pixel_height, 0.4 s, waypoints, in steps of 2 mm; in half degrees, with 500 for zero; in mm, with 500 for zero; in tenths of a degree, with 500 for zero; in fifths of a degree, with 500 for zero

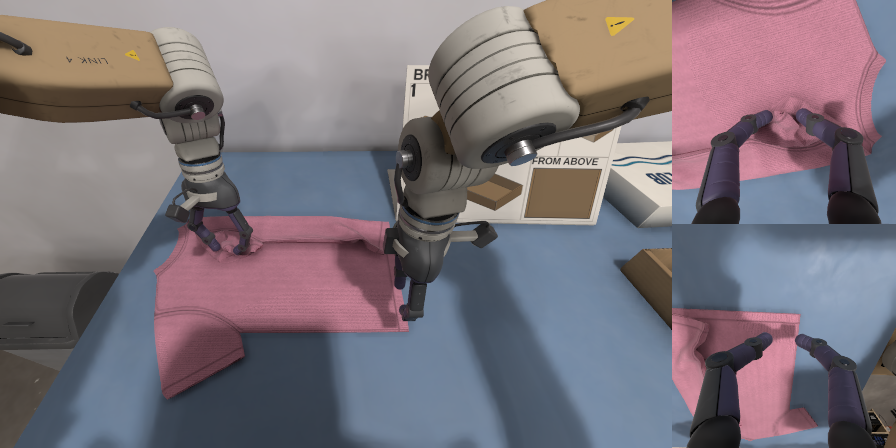R 98 375 226, 0 100 0, 1 0 -100, 26, tips 0 -22 146, 0 21 147. L -202 409 348, -1 99 -14, -98 2 21, 27, tips 0 22 146, 0 -21 146. Base. Head 0 45. Camera 1243, 0 71 70, 100 0 0

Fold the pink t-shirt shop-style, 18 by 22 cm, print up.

R402294434t500500500i500501500 L225245416500500500490t500494499i500508498 B500500500
